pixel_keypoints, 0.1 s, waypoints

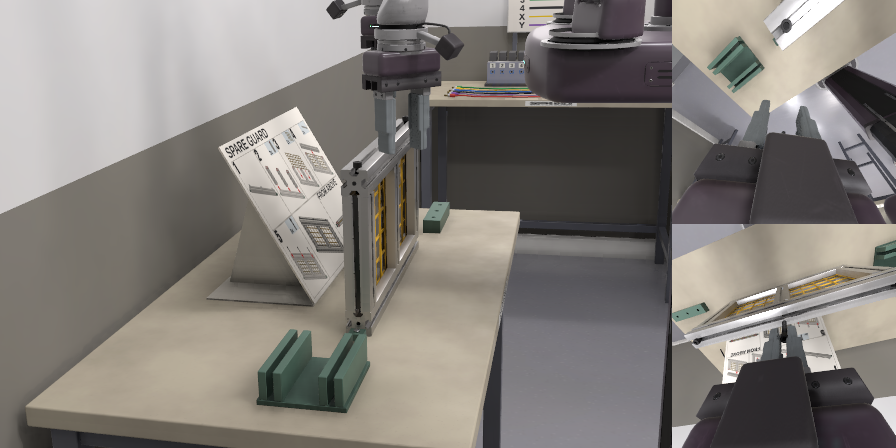R 80 -217 1449, 3 96 28, -35 28 -90, 12. L 90 -111 1199, 3 96 28, 87 -16 46, 40. Base. Camera 537, -3 -96 -28

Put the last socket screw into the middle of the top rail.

R547200503550311499546313506 L565243500584372500547380500 B501500500
